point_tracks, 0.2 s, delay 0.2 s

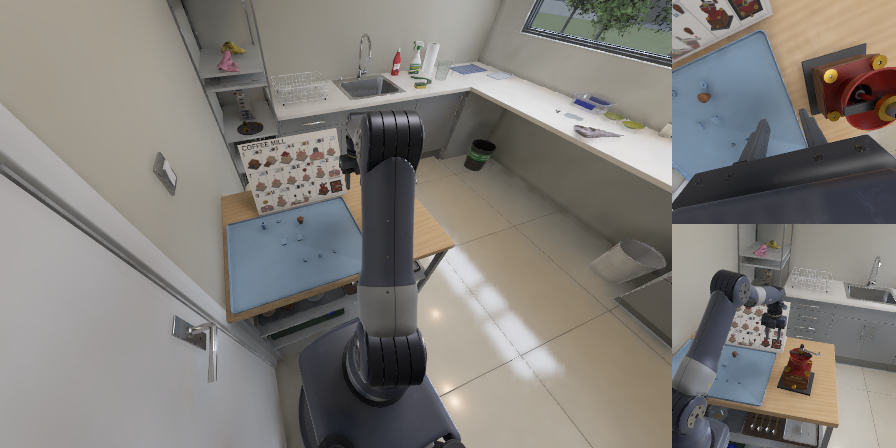R 70 -147 831, 1 65 76, 96 -21 17, 44. Base. Camera 747, 0 -64 -76
0: (355.9, 155.0, 0.739)
1: (345.8, 185.0, 0.825)
2: (362.1, 181.9, 0.836)
base: (0.000, 0.000, 0.000)

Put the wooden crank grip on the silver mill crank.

0: (326.5, 170.3, 0.778)
1: (319.5, 197.5, 0.864)
2: (335.6, 194.3, 0.875)
